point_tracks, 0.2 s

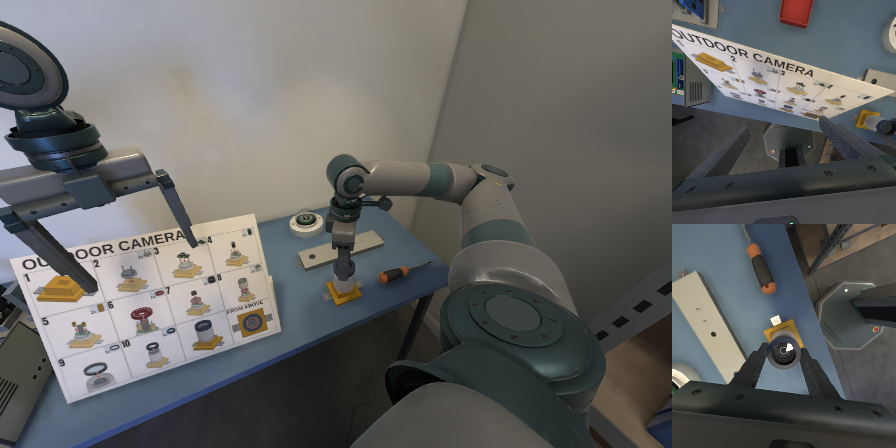R 23 112 598, 0 80 60, -13 59 -79, 59. L -313 57 368, 0 80 60, 72 -42 56, 128. Base. Camera 556, 0 -80 -60
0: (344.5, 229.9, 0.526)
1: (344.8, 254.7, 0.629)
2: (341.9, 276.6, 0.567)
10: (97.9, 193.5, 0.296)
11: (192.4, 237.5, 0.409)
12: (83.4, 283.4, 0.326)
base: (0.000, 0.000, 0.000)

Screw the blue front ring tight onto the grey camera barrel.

0: (344.6, 230.0, 0.526)
1: (349.7, 256.8, 0.623)
2: (336.6, 274.4, 0.573)
10: (97.9, 193.5, 0.296)
11: (192.4, 237.4, 0.409)
12: (83.5, 283.4, 0.326)
